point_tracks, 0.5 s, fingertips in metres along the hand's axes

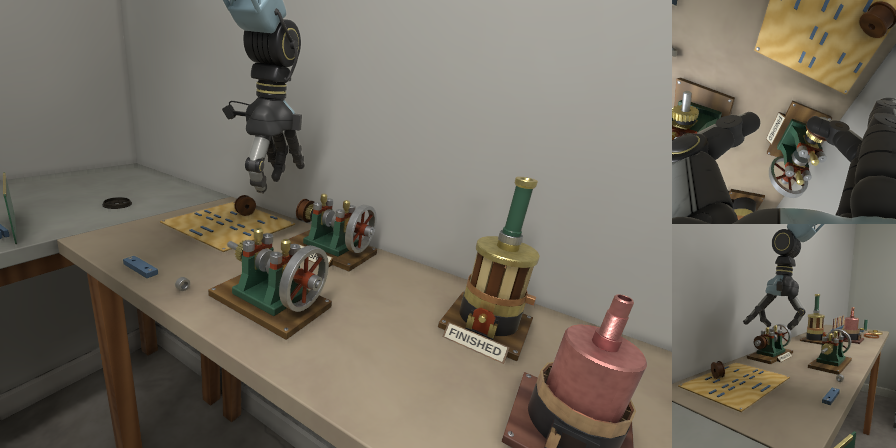R -147 -95 836, -10 90 43, 24 -39 89, 58, tips 0 -42 166, 30 115 165, 0 40 168, -30 123 158. Base. Camera 1253, 9 -93 -36
0: (269.6, 124.9, 0.785)
1: (260.8, 185.4, 0.801)
2: (274.9, 175.0, 0.870)
3 thumb: (0.000, -0.042, 0.166)
4 index: (0.030, 0.115, 0.165)
5 middle: (0.000, 0.040, 0.168)
6 ring: (-0.030, 0.123, 0.158)
base: (0.000, 0.000, 0.000)

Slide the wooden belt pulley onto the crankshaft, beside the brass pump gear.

0: (258.2, 125.7, 0.853)
1: (267.3, 181.5, 0.878)
2: (251.0, 172.1, 0.931)
4 index: (0.030, 0.123, 0.159)
5 middle: (0.000, 0.039, 0.168)
6 ring: (-0.030, 0.125, 0.157)
